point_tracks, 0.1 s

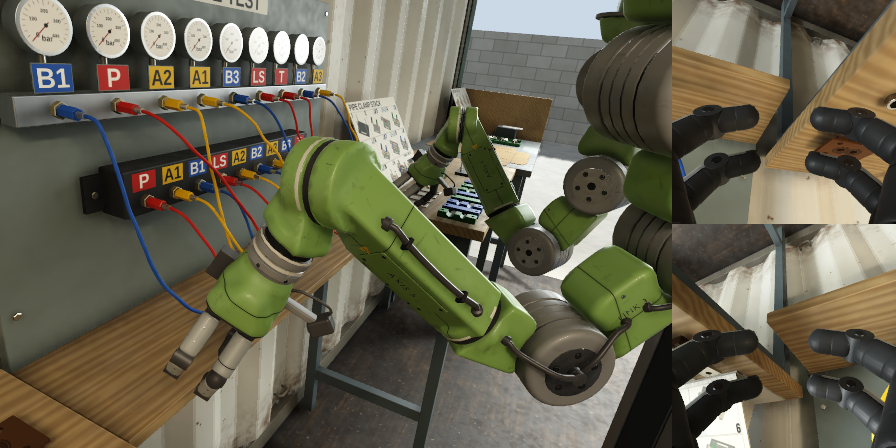R 174 -55 1148, -41 64 65, -76 16 -63, 32, tips 19 -24 131, 18 24 130, -18 24 131, -18 -24 131. L -149 150 490, -58 74 34, -10 34 -93, 33, tips 18 24 131, 18 -24 131, -18 -24 131, -18 24 131. Base. Camera 452, 10 -93 -36
0: (428.9, 167.6, 1.070)
1: (410.0, 200.2, 1.164)
2: (396.5, 202.9, 1.131)
3: (0.019, -0.024, 0.131)
4: (0.018, 0.024, 0.130)
5: (-0.018, 0.024, 0.131)
6: (-0.018, -0.024, 0.131)
10: (255.9, 283.7, 0.450)
11: (188.6, 376.4, 0.466)
12: (207.1, 345.9, 0.515)
13: (0.018, 0.024, 0.131)
14: (0.018, -0.024, 0.131)
15: (-0.018, -0.024, 0.131)
16: (-0.018, 0.024, 0.131)
base: (0.000, 0.000, 0.000)

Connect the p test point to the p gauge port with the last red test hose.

0: (428.6, 171.5, 1.079)
1: (410.3, 203.9, 1.173)
2: (396.9, 206.6, 1.140)
5: (-0.018, 0.024, 0.130)
10: (255.7, 283.7, 0.450)
11: (188.6, 376.4, 0.466)
12: (207.1, 345.9, 0.515)
13: (0.018, 0.025, 0.131)
14: (0.018, -0.025, 0.131)
15: (-0.018, -0.025, 0.131)
